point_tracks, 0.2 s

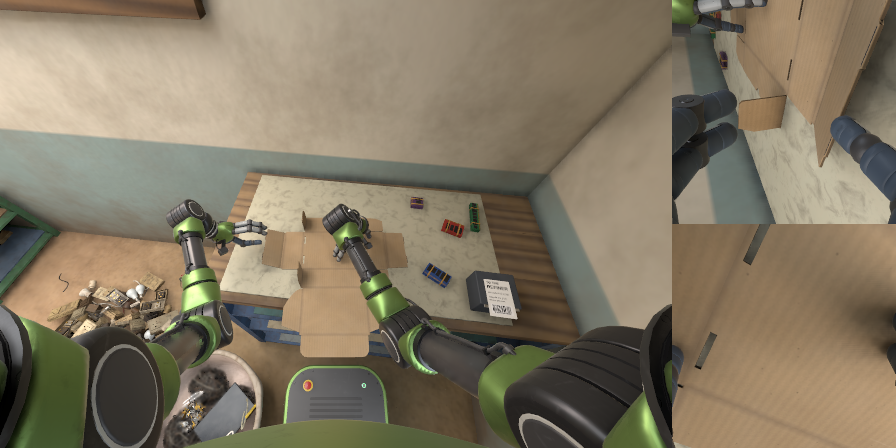R 64 80 951, -1 56 83, -81 48 -33, 126, tips 0 -75 145, 12 74 147, -12 74 147. L -263 42 894, 89 12 44, -43 56 71, 59, tips 0 39 146, 12 -37 146, -12 -37 146. Base. Head 0 56. Camera 1719, 0 -56 -83
0: (355.0, 227.0, 0.851)
1: (367.9, 234.9, 0.975)
2: (336.4, 255.1, 0.927)
3: (0.000, -0.075, 0.145)
4: (0.012, 0.074, 0.147)
5: (-0.012, 0.074, 0.147)
10: (221.2, 231.7, 0.841)
11: (256.4, 241.2, 0.922)
12: (261.5, 229.0, 0.866)
13: (0.000, 0.039, 0.146)
14: (0.012, -0.037, 0.146)
15: (-0.012, -0.037, 0.146)
base: (0.000, 0.000, 0.000)
head: (0.000, 0.979)

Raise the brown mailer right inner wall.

0: (354.7, 229.7, 0.861)
1: (367.1, 237.7, 0.983)
2: (337.8, 256.9, 0.938)
3: (0.000, -0.069, 0.147)
4: (0.012, 0.066, 0.150)
5: (-0.012, 0.069, 0.149)
10: (225.2, 237.1, 0.870)
11: (258.8, 245.8, 0.952)
12: (264.0, 234.4, 0.896)
13: (0.000, 0.040, 0.146)
head: (0.002, 0.978)
